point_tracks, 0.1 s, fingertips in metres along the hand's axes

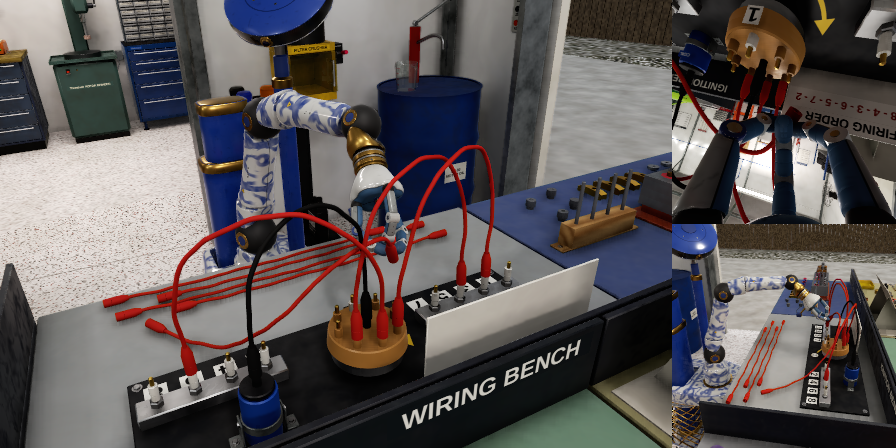R 86 40 818, 16 89 -44, 98 -20 -7, 10, tips 0 -8 142, 3 15 143, 13 -8 128. Base. Camera 592, -4 -89 -45
0: (373.8, 184.7, 0.871)
1: (378.9, 249.4, 0.819)
2: (396.8, 245.7, 0.817)
3 thumb: (0.000, -0.008, 0.142)
4 index: (0.003, 0.015, 0.143)
5 middle: (0.013, -0.008, 0.128)
base: (0.000, 0.000, 0.000)

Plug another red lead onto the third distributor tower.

0: (375.5, 201.7, 0.865)
1: (381.0, 265.5, 0.803)
2: (403.2, 261.0, 0.804)
3 thumb: (0.000, 0.011, 0.129)
4 index: (-0.019, -0.011, 0.118)
5 middle: (0.013, -0.007, 0.127)
